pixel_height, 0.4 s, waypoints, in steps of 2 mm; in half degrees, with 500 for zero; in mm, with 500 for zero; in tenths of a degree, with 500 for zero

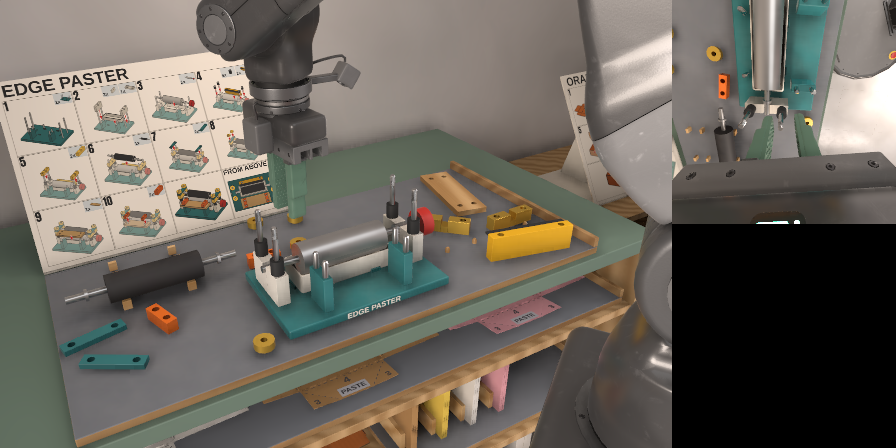R -69 329 666, -1 100 0, 59 0 -80, 25. Base. Camera 1319, -2 48 88, 100 4 0

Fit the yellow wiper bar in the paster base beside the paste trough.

R368173504500513499503
